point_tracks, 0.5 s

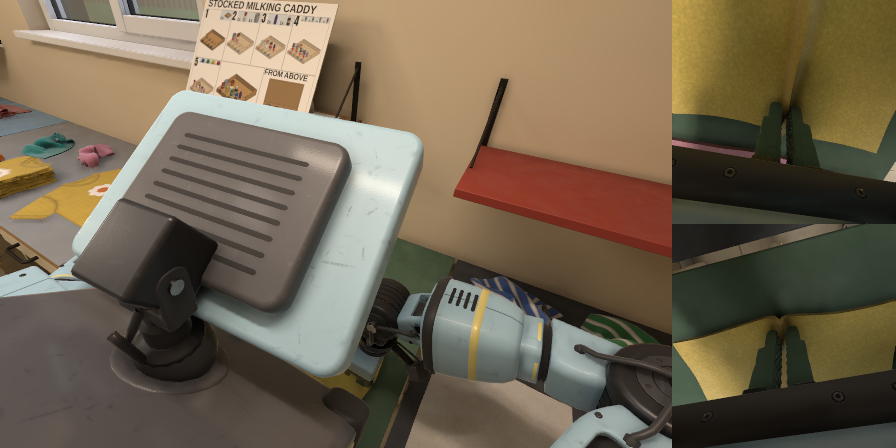R 54 295 615, -10 79 60, -50 49 -72, 7. L -128 228 697, 2 84 54, -51 47 -72, 7. Base. Camera 607, 5 -82 -57
0: (373.3, 339.4, 0.543)
1: (365.6, 368.9, 0.625)
2: (359.6, 380.4, 0.606)
10: (269.7, 286.3, 0.632)
11: (273.1, 330.8, 0.687)
12: (280.9, 322.1, 0.707)
base: (0.000, 0.000, 0.000)

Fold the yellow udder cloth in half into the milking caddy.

0: (376.7, 326.4, 0.525)
1: (367.9, 358.8, 0.607)
2: (361.7, 370.5, 0.587)
10: (267.9, 273.9, 0.613)
11: (271.8, 320.6, 0.669)
12: (280.0, 311.8, 0.688)
